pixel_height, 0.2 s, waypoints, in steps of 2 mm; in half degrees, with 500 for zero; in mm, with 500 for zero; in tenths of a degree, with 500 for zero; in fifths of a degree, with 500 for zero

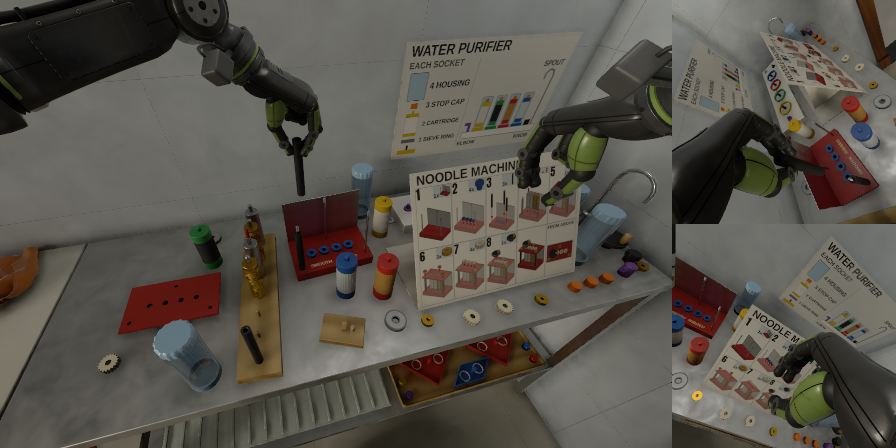R 269 228 309, 0 100 0, -15 0 99, 22, tips 15 28 124, 24 65 125, 6 66 125, -10 40 66, -21 39 60. L -68 247 449, -3 99 11, -96 0 -27, 6, tips 15 -36 124, 24 -58 125, 6 -56 124, -10 -43 56, -22 -42 51. Base. Head 2 43. Camera 1403, 0 69 72, 100 0 0

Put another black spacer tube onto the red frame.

R540186587500500500501t500500500i500501501m500501500r500500500l500500500 L312126586501506499494t503485495i498510496m500505498r500500500l501501501 B500500500
